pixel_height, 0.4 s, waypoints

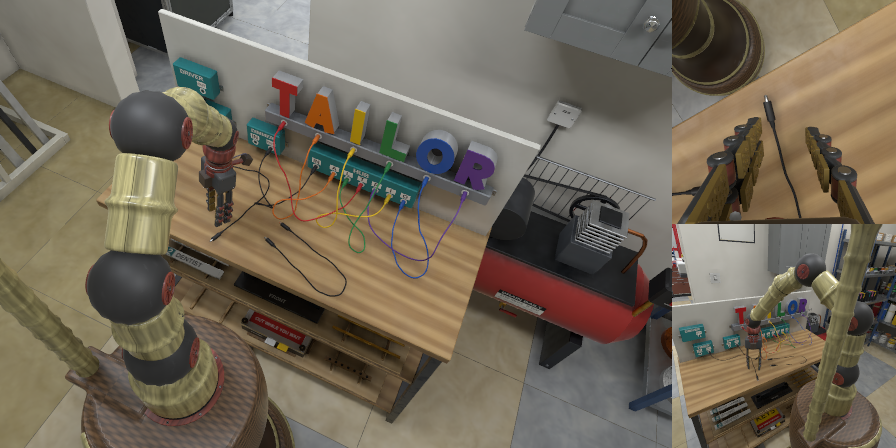R -235 1080 776, -12 99 -10, -63 0 78, 45. Base. Camera 1164, 7 82 57, 100 -9 0

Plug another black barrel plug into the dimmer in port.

R218223052500479499500 B500500500
